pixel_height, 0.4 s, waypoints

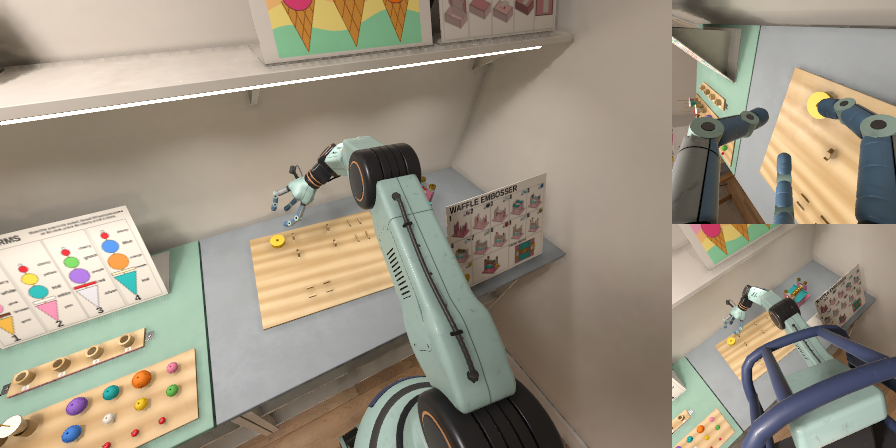R -184 590 620, -71 69 -16, 70 72 3, 64, tips 0 -26 146, 40 23 147, -41 24 147. Base. Camera 754, 0 72 69, 100 0 0

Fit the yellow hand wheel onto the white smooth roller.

R271227095506495519501t500500500i500500500m500500500 B500500501
